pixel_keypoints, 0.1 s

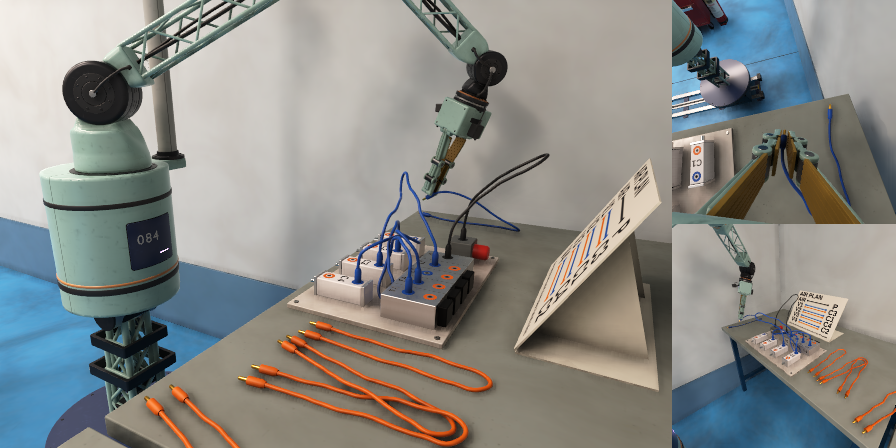R 270 -107 1341, -33 86 39, 73 -3 68, 11. Base. Camera 1208, 0 -96 -29

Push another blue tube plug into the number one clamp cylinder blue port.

R604380491589443484594443478 B500500500
